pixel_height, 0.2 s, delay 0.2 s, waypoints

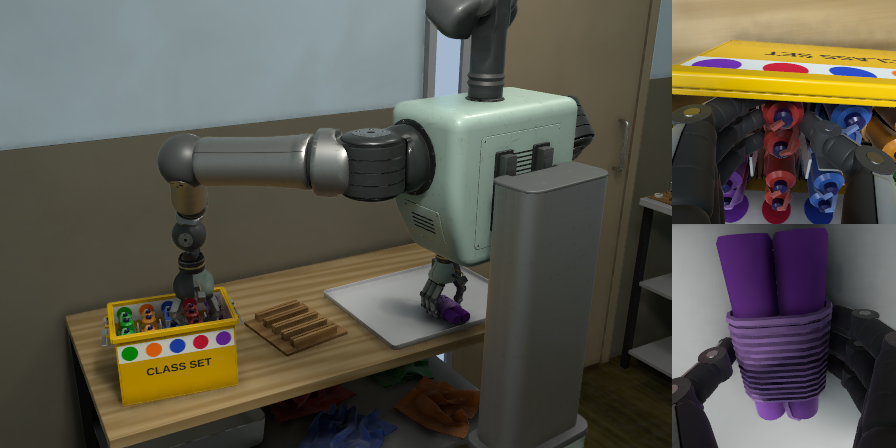R 306 934 1843, 1 100 0, -87 1 -49, 70, tips 0 -46 145, 23 42 147, 0 41 147, -23 41 147. L -331 805 1497, 0 100 2, -95 1 -31, 26, tips 0 21 144, 23 -18 146, 0 -22 146, -23 -22 146. Base. Camera 963, 0 35 94, 100 1 0

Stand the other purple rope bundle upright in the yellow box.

R443303039500498501483t500534493i500480497m500481497r500481497 L196326156499499499486t500501500i500499500m500499500r500499500 B501500500
